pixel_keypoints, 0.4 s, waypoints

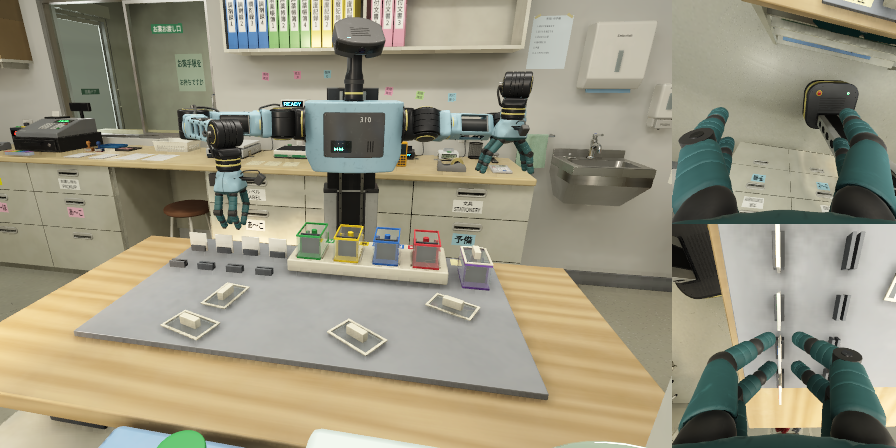R -261 -7 986, 1 95 32, -18 32 -93, 16, tips 18 -16 131, 19 16 131, -19 16 131, -19 -16 131. L 476 -159 1088, -1 94 34, -100 -1 0, 112, tips 19 66 131, 19 -66 131, -19 -66 131, -19 66 131. Base. Camera 1281, 0 -94 -34

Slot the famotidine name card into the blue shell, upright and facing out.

R382435518390497521383506515t500500500i500500500m500500500r500500500 L673350500643415500689415500 B500500500
